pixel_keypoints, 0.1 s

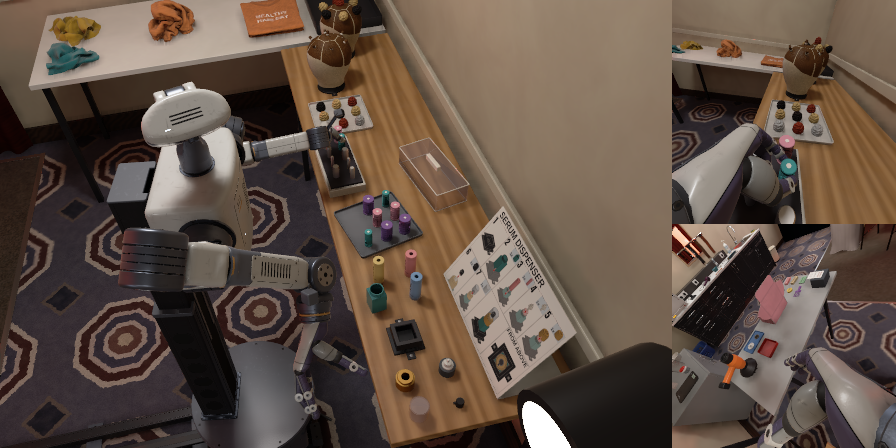R 4 312 1081, 66 75 -5, -75 66 0, 96, tips 15 -12 123, 21 106 124, 4 106 125, -13 107 122, -28 104 102. L 16 -314 2100, 62 21 76, 52 61 -60, 10, tips 15 -30 124, 15 -64 125, 7 -45 63, -10 -43 56, -22 -42 51. Base. Camera 1439, -5 -68 -74

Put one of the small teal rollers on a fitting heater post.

R459675500 L482355502505373503502369500t501488497i502513496m500500500r500500500l501501501 B500500500
